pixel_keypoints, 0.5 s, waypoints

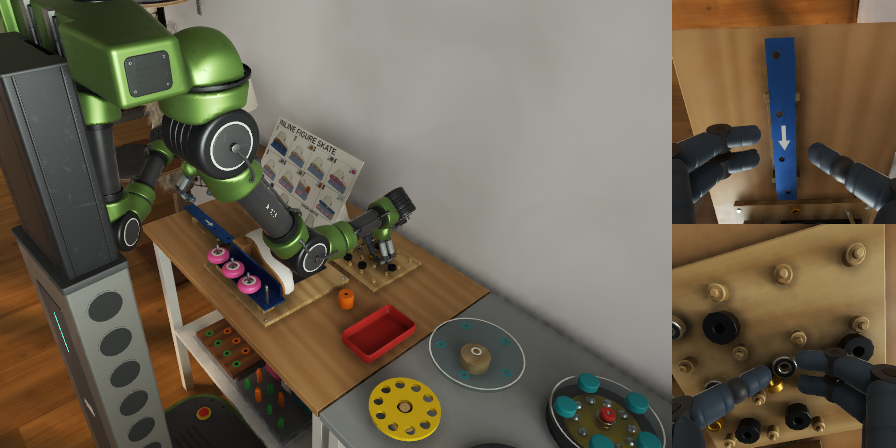R 118 101 1539, -3 83 56, 52 49 -70, 20, tips 0 -19 130, 12 18 131, -12 18 131. L -423 -83 1631, -2 83 56, 83 -29 47, 39, tips 0 28 129, 12 -27 131, -12 -27 131. Base. Camera 960, 3 -83 -56

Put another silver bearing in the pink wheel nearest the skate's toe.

R542501501536547500542556504t500505500i500495500m500496501 L360408500t500499500i500500500m500500500 B500500500
